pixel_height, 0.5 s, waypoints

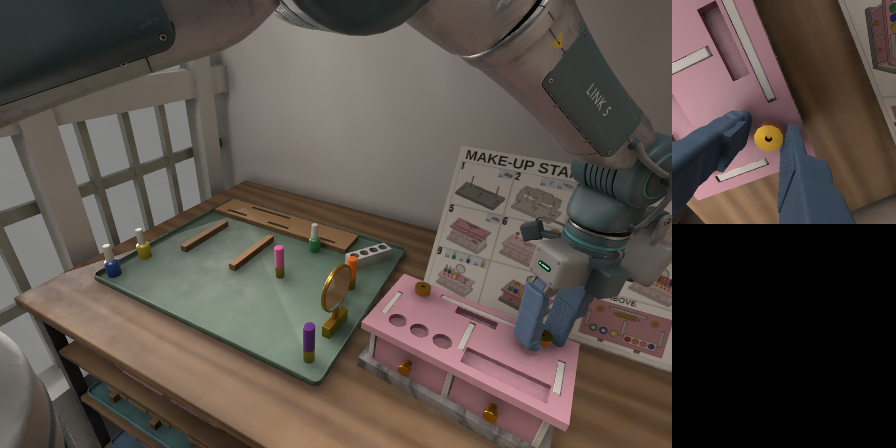R 315 374 376, 0 100 0, 96 0 28, 32. Base. Camera 483, 2 49 87, 100 -4 0

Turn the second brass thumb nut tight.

R538326109500363500500
